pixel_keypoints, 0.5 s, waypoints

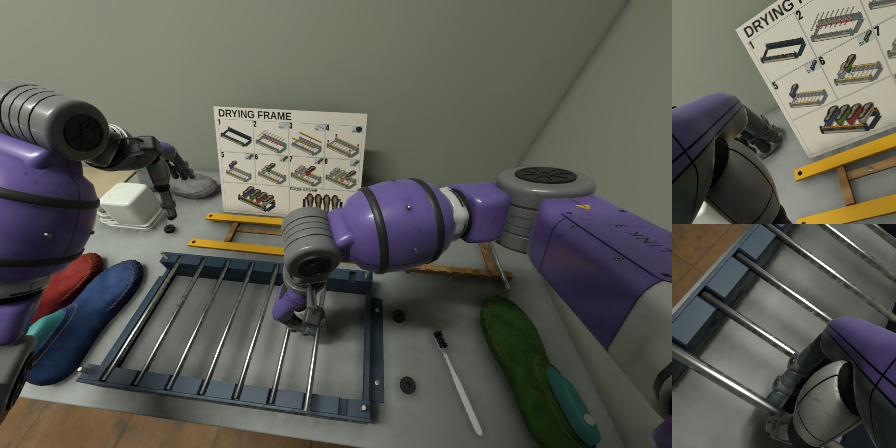R -36 189 451, 46 66 60, -88 26 40, 5, tips 15 36 124, 23 56 126, 6 56 126, -10 43 56. L -310 -63 484, 0 66 75, 13 75 -65, 96, tips 15 12 123, 21 -106 124, 4 -106 125, -12 -107 122. Base. Head -7 49. Camera 551, 0 -66 -75

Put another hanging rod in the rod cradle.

R444603544484648538476649533t502514496i499492498m500493497r500500500 L309368500 B500500500
